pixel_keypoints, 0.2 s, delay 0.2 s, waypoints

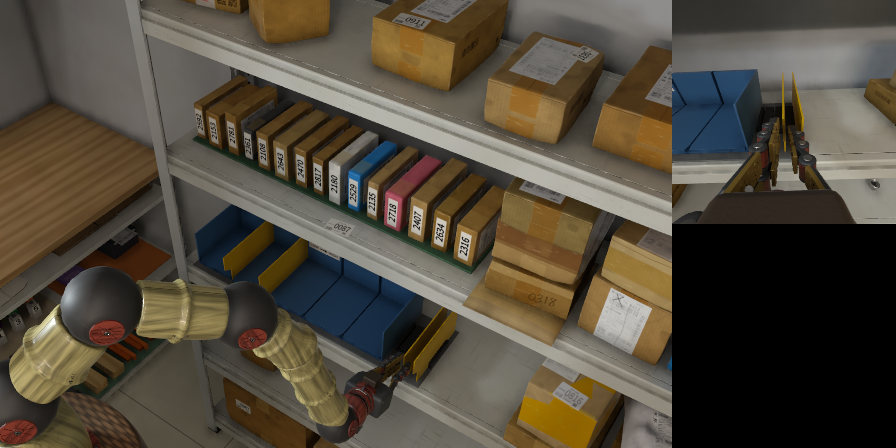R 148 327 1732, 53 -26 81, 82 38 -42, 12. Base. Camera 1483, 0 -75 -67

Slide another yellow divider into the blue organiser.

R542734507561698507573707507 B500500500
